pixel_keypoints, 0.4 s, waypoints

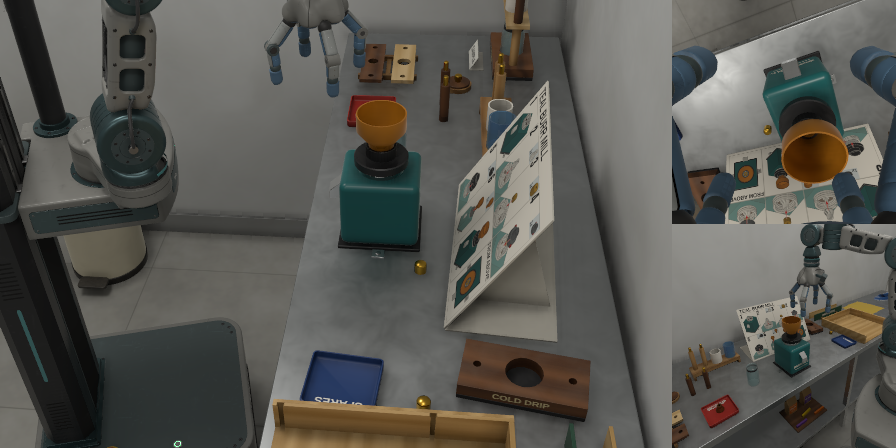R -31 -272 1423, 3 77 64, 94 -24 24, 130, tips 0 -74 157, 74 0 158, 0 74 158, -74 0 157. Base. Camera 1057, -3 -77 -64

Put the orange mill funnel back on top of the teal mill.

done
